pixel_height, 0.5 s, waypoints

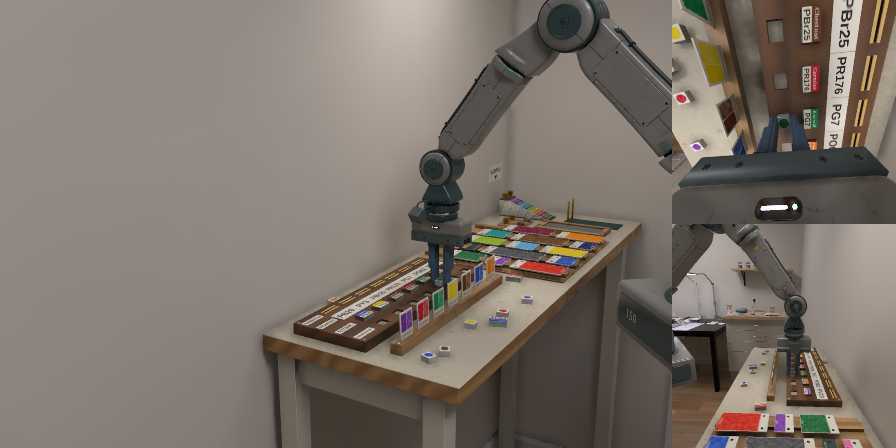R 199 472 1375, 0 100 0, -82 0 57, 17. Base. Camera 491, -1 25 97, 100 2 0

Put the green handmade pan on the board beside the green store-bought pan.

R440278013500500500495 B500500500
